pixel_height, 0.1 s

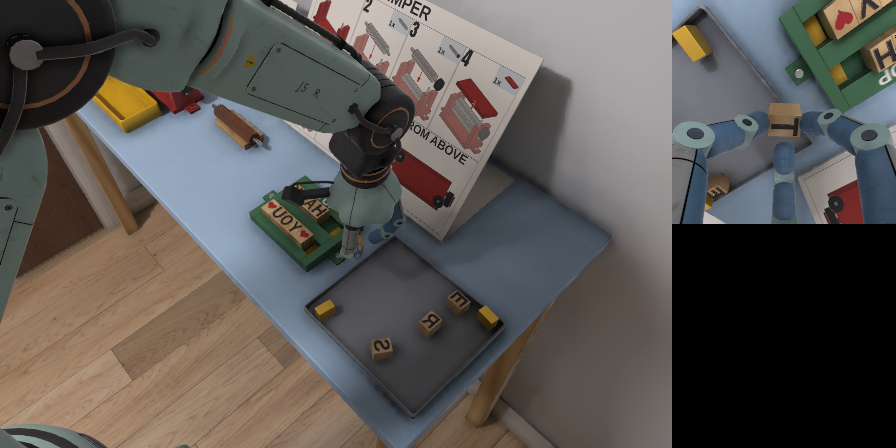R 21 612 456, -1 100 7, 39 -6 92, 24, tips 0 -21 146, 18 12 146, -14 8 144. Base. Camera 687, -2 79 62, 100 3 0

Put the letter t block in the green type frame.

R347221074503547500485t500504499i496495498m500500500 B500500500
